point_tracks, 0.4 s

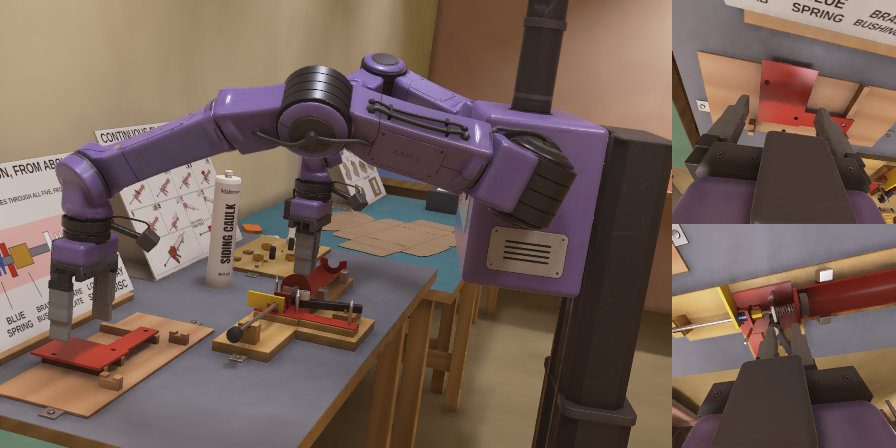R -54 73 1518, -12 97 21, 29 -17 94, 22. L -358 137 1213, -12 97 21, 28 -17 94, 94. Base. Camera 492, 12 -97 -21
0: (311.9, 198.0, 1.493)
1: (300.3, 266.9, 1.498)
2: (307.9, 261.9, 1.538)
10: (85.8, 238.1, 1.188)
11: (102.7, 309.6, 1.267)
12: (57.3, 332.0, 1.159)
base: (0.000, 0.000, 0.000)

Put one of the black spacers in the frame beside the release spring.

0: (303.7, 175.3, 1.581)
1: (292.5, 240.8, 1.584)
2: (300.6, 236.1, 1.629)
10: (86.0, 237.9, 1.189)
11: (102.8, 309.5, 1.268)
12: (57.5, 331.7, 1.160)
